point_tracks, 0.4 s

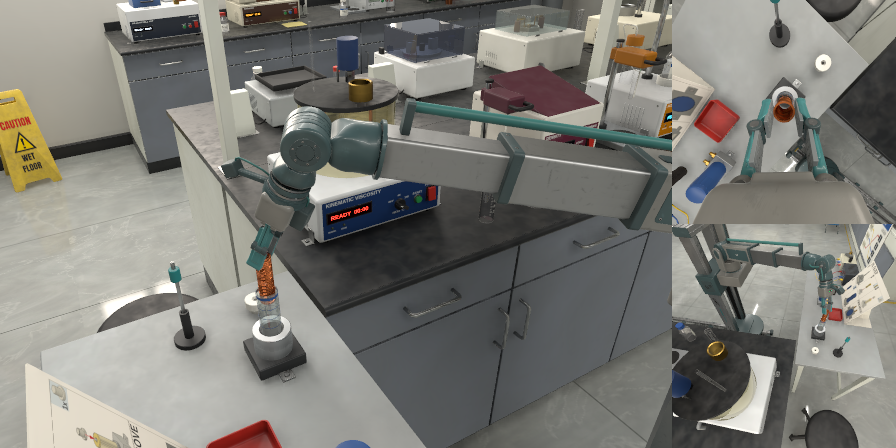R -121 48 868, -36 72 59, 34 -49 80, 27. Base. Camera 713, -4 -86 -51
0: (282.8, 197.1, 0.797)
1: (254.2, 260.2, 0.850)
2: (267.3, 244.7, 0.887)
base: (0.000, 0.000, 0.000)

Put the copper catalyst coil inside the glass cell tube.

0: (285.1, 221.0, 0.818)
1: (258.2, 279.8, 0.874)
2: (268.8, 266.4, 0.905)
